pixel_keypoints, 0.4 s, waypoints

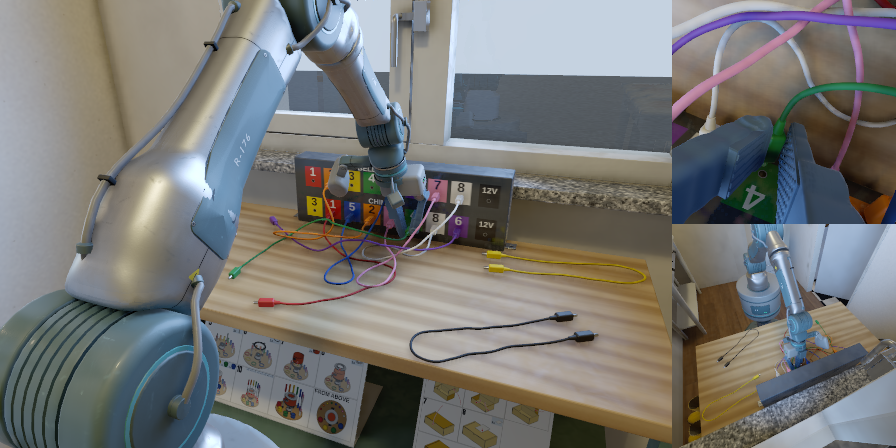R 146 10 1006, 27 75 60, -92 1 40, 10. Base. Camera 460, -3 -91 -40

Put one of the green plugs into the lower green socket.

R557436504573505506564505502 B500500500
